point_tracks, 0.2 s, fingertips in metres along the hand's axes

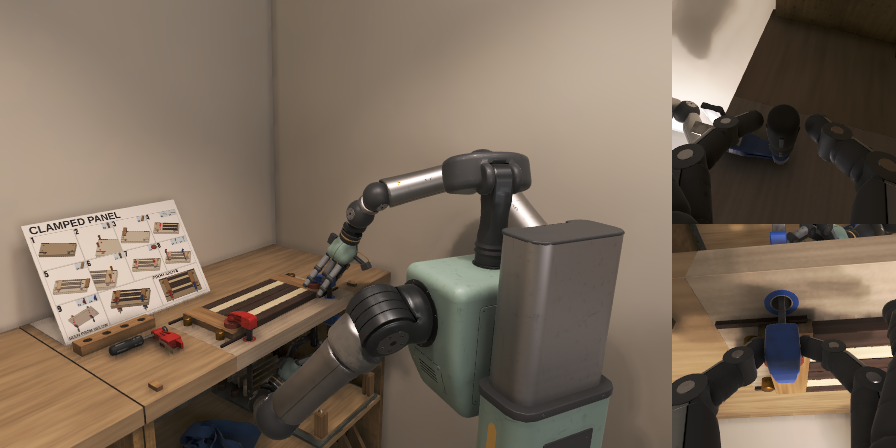R -15 163 1389, -35 82 46, -58 19 -79, 18, tips 0 -20 144, 23 78 146, 0 16 145, -23 89 140. L -70 363 1475, 62 -67 41, -67 -18 72, 31, tips 0 25 145, 23 -102 130, 0 -23 146, -23 -101 131. Base. Camera 1413, 1 -97 -24
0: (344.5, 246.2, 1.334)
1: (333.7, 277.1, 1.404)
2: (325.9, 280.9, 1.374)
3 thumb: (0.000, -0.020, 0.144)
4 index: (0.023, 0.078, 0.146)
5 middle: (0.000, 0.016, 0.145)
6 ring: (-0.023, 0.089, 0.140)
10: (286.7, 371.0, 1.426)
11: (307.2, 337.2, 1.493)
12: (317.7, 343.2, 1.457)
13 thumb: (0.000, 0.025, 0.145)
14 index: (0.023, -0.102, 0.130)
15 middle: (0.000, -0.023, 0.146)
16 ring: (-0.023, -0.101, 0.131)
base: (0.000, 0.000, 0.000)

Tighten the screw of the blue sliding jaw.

0: (344.2, 247.0, 1.336)
1: (332.0, 278.4, 1.400)
2: (327.2, 280.8, 1.382)
3 thumb: (0.000, 0.004, 0.132)
4 index: (0.023, 0.078, 0.145)
5 middle: (0.000, -0.018, 0.127)
6 ring: (-0.023, 0.090, 0.140)
10: (286.6, 370.8, 1.426)
11: (307.1, 337.1, 1.493)
12: (317.5, 343.0, 1.457)
14 index: (0.023, -0.102, 0.129)
16 ring: (-0.023, -0.103, 0.128)
